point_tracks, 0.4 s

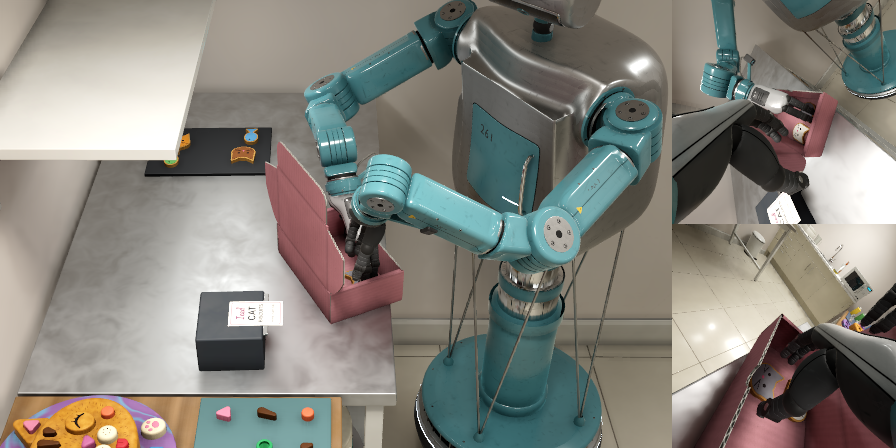R 44 75 1710, -3 82 57, 33 55 -77, 71, tips 15 3 124, 21 90 125, 4 89 125. L 34 58 1526, -26 84 48, 1 49 -87, 62, tips 15 -9 124, 21 -85 125, 4 -85 126. Base. Camera 2015, 0 -80 -60
0: (361.7, 209.6, 1.642)
1: (350.4, 249.5, 1.745)
2: (367.7, 278.3, 1.675)
3: (0.015, 0.003, 0.124)
4: (0.021, 0.090, 0.125)
5: (0.004, 0.089, 0.125)
10: (376.4, 196.2, 1.468)
11: (356.3, 272.0, 1.490)
12: (354.9, 245.7, 1.561)
13: (0.015, -0.009, 0.124)
14: (0.021, -0.085, 0.125)
15: (0.004, -0.085, 0.126)
base: (0.000, 0.000, 0.000)

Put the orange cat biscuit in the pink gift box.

0: (347.2, 161.9, 1.634)
1: (339.8, 203.7, 1.740)
2: (350.8, 232.2, 1.667)
3: (0.015, 0.004, 0.124)
5: (0.004, 0.090, 0.125)
10: (376.4, 196.3, 1.468)
11: (356.4, 272.2, 1.490)
12: (355.0, 245.6, 1.561)
13: (0.015, -0.007, 0.124)
14: (0.021, -0.086, 0.125)
15: (0.004, -0.086, 0.126)
